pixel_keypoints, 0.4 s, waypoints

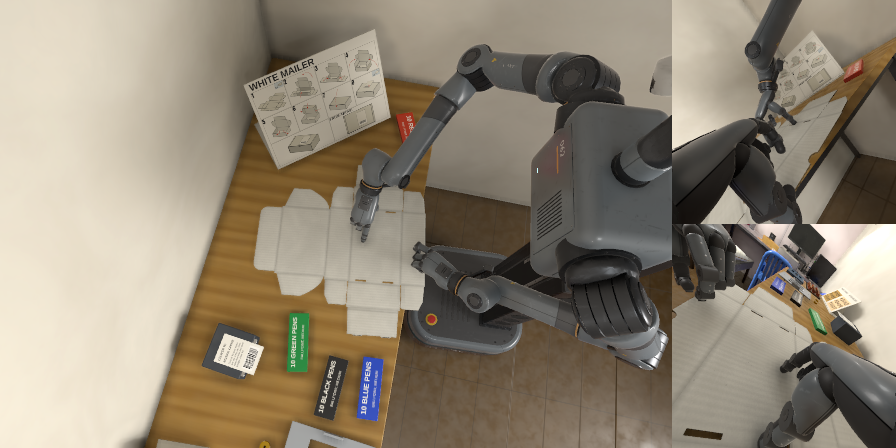R 91 -1 1368, 0 34 94, -38 87 -32, 58, tips 16 -5 124, 28 95 127, 6 44 70, -13 40 61. L 253 109 1323, -33 3 94, 69 68 23, 27, tips 17 -16 108, 27 -77 109, 6 -44 75, -13 -40 67. Base. Camera 1309, -1 -33 -94

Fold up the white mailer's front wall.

R531480511532487508525513513t501524501i499480501m500500496r500500497 L603560517587564515576548516t500500500i500500500m500500500r500500500 B500500500
